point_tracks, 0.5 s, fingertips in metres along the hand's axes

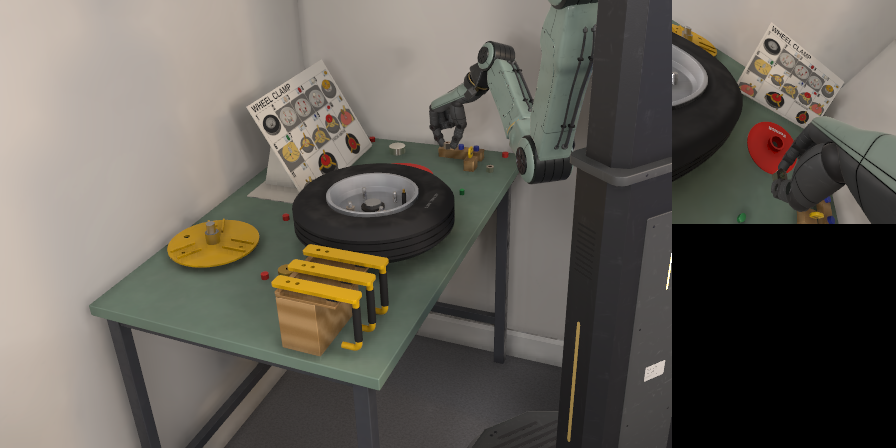R 289 -212 1956, 8 87 48, -76 -26 60, 4, tips 20 41 148, 21 74 150, 8 53 76, -14 51 68. Base. Camera 1647, -8 -88 -47
0: (446.9, 96.0, 1.898)
1: (451.4, 141.4, 1.949)
2: (443.5, 139.6, 1.963)
3 thumb: (0.020, 0.041, 0.148)
4 index: (0.021, 0.074, 0.150)
5 middle: (0.008, 0.053, 0.076)
6 ring: (-0.014, 0.051, 0.068)
base: (0.000, 0.000, 0.000)

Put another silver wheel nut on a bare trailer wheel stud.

0: (423.7, 102.5, 1.808)
1: (428.1, 150.1, 1.858)
2: (421.8, 148.2, 1.872)
3 thumb: (0.021, 0.051, 0.145)
4 index: (0.023, 0.063, 0.146)
6 ring: (-0.014, 0.050, 0.068)
